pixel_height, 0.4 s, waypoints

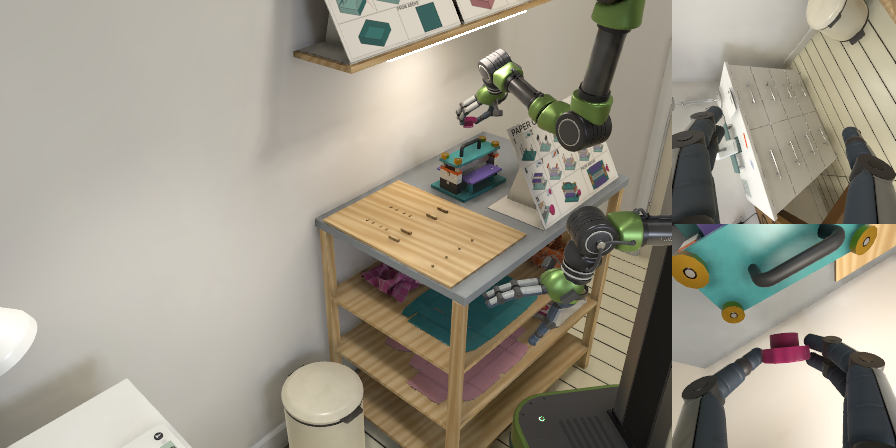R 374 803 1889, -46 81 36, -87 -31 -39, 43, tips 0 -30 144, 12 30 146, -12 31 147. L 308 858 999, -76 65 -2, 65 76 1, 126, tips 0 75 145, 12 -74 147, -12 -74 147. Base. Camera 996, -3 52 85, 100 6 0

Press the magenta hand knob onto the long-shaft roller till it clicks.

R485115167481522507485t500522493i500480494m500478494 L513318138500500500500i500500500m500500500 B500500500
